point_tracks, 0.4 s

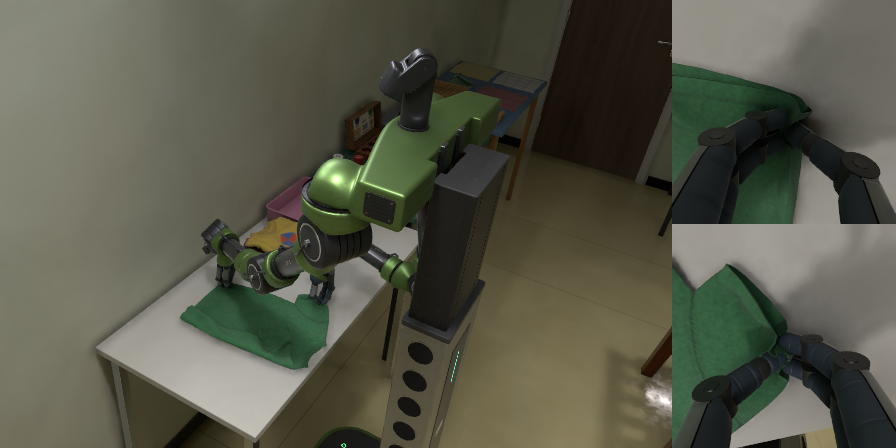R -49 245 1996, -6 84 54, 68 -37 64, 0, tips 0 -6 145, 12 5 147, -12 5 147. L -356 195 2028, -10 86 49, 34 -44 84, 0, tips 0 9 145, 12 -5 147, -12 -4 147. Base. Camera 1328, 8 -83 -55
0: (321.5, 269.3, 1.930)
1: (317.6, 300.3, 1.989)
2: (321.9, 297.5, 2.002)
3: (0.000, -0.006, 0.145)
4: (0.012, 0.005, 0.147)
5: (-0.012, 0.005, 0.147)
10: (227.0, 251.6, 1.969)
11: (227.9, 280.8, 2.036)
12: (224.9, 284.0, 2.019)
13: (0.000, 0.009, 0.145)
14: (0.012, -0.005, 0.147)
15: (-0.012, -0.004, 0.147)
base: (0.000, 0.000, 0.000)

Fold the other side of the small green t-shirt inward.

0: (317.0, 264.8, 1.906)
1: (316.4, 295.4, 1.970)
2: (320.9, 292.4, 1.981)
3: (0.000, 0.018, 0.132)
4: (0.012, -0.015, 0.136)
5: (-0.012, -0.014, 0.136)
10: (224.6, 251.0, 1.950)
11: (227.4, 278.5, 2.026)
12: (224.4, 282.1, 2.010)
13: (0.000, -0.015, 0.132)
14: (0.012, 0.014, 0.137)
15: (-0.012, 0.017, 0.136)
